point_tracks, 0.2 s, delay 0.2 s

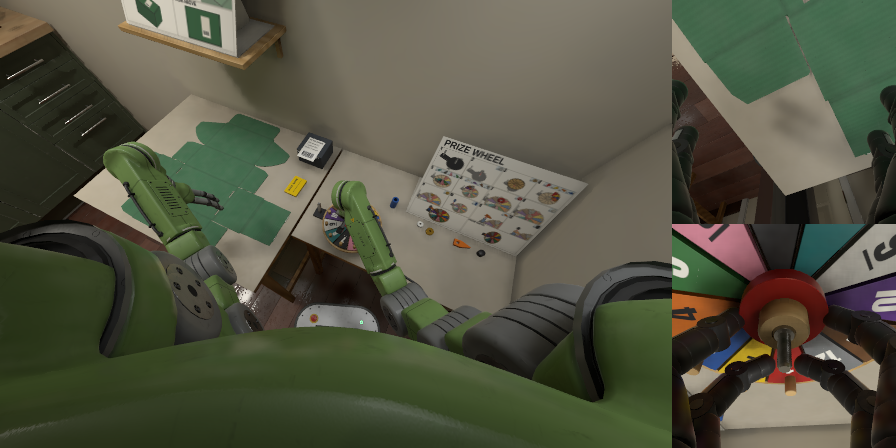R 70 -24 829, 14 19 97, -86 -46 22, 51, tips 19 -33 147, 18 34 147, -18 15 142, -18 -15 143. L -455 -29 731, 0 43 90, 81 -53 25, 126, tips 18 74 147, 18 -74 147, -18 -74 147, -18 74 147. Base. Camera 794, 0 -43 -90
0: (351.7, 208.1, 0.713)
1: (362.5, 220.8, 0.822)
2: (345.5, 212.1, 0.837)
3: (0.019, -0.033, 0.147)
4: (0.018, 0.034, 0.147)
5: (-0.018, 0.015, 0.142)
6: (-0.018, -0.015, 0.143)
10: (171.2, 193.9, 0.622)
11: (216.6, 202.7, 0.749)
12: (173.2, 225.9, 0.712)
13: (0.018, 0.074, 0.147)
14: (0.018, -0.074, 0.147)
15: (-0.018, -0.074, 0.147)
16: (-0.018, 0.074, 0.147)
base: (0.000, 0.000, 0.000)

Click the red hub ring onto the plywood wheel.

0: (351.7, 208.2, 0.713)
1: (362.2, 220.8, 0.823)
2: (345.7, 212.3, 0.838)
3: (0.019, -0.035, 0.147)
4: (0.018, 0.035, 0.147)
5: (-0.018, 0.014, 0.142)
6: (-0.018, -0.014, 0.142)
10: (171.3, 193.9, 0.622)
11: (216.7, 202.7, 0.749)
12: (173.3, 225.8, 0.712)
